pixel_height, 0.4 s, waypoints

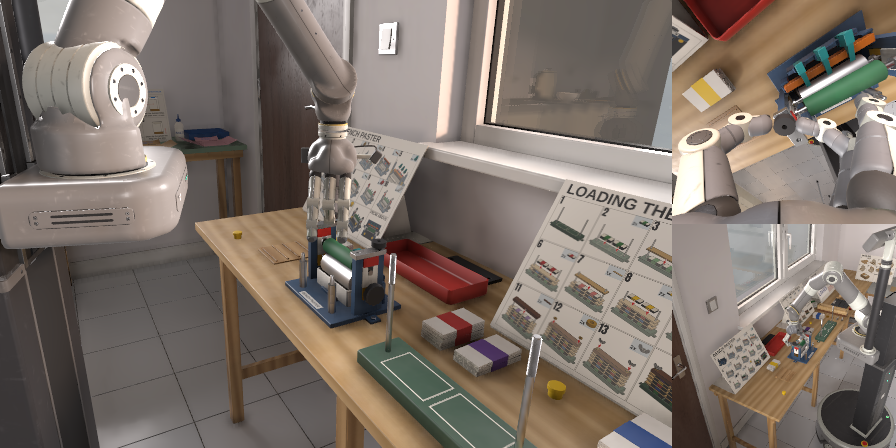R -4 323 987, 0 100 0, -9 0 -100, 28, tips 0 -27 157, 30 100 175, 0 25 160, -30 95 176. Base. Camera 463, 0 32 95, 100 -2 0

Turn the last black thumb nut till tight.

R331218139500404501509t500495500i500518489m500504499r500526484 B500500500
